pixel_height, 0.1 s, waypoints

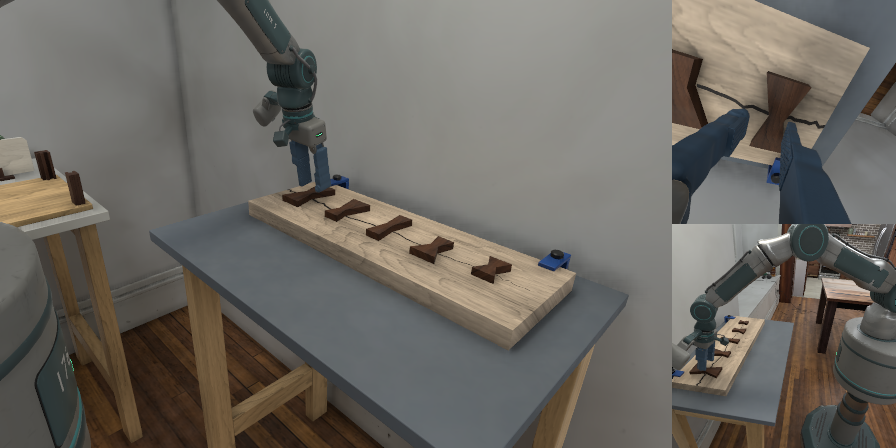R -60 331 967, 10 98 18, -71 -6 71, 44. Base. Camera 405, 1 41 91, 100 -2 0

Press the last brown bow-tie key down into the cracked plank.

R309178077512500493500 B500500500
